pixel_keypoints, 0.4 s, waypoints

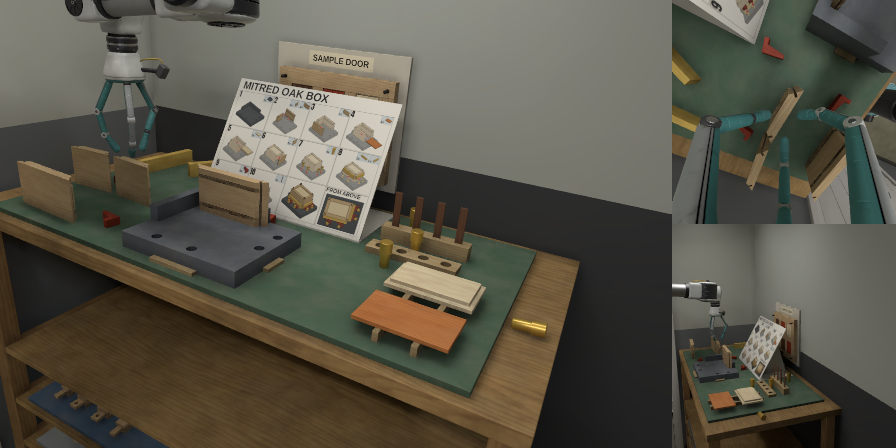R -450 -166 1138, -8 92 38, -56 28 -78, 46, tips 0 -29 199, 25 15 199, -25 15 199. Base. Camera 456, 8 -92 -39

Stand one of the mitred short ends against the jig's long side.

R293341519311415520283426517t500499500i500500500m500500500 B500500500
